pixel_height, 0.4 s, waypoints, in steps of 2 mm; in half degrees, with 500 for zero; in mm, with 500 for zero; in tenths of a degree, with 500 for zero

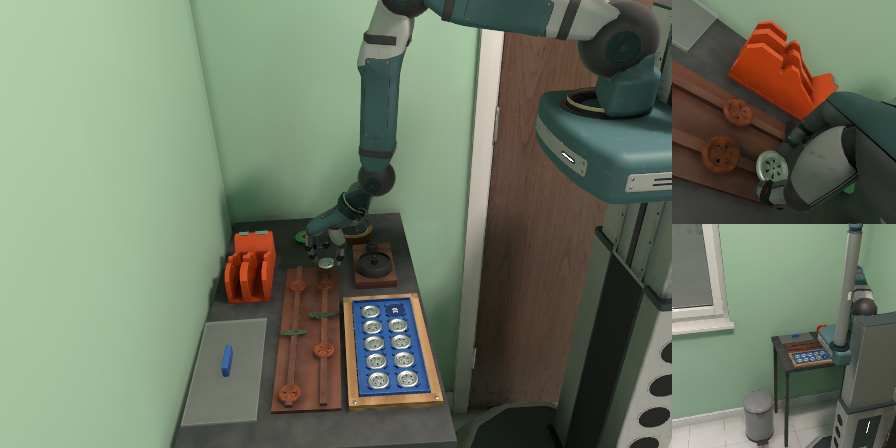R -63 682 995, -2 100 0, -96 -2 28, 20, tips 15 21 124, 15 69 126, 7 44 67. Base. Camera 1550, -3 51 86, 100 6 0

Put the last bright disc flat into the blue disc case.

R340245464500493500485t500506499i501493499m500500499 B500500500
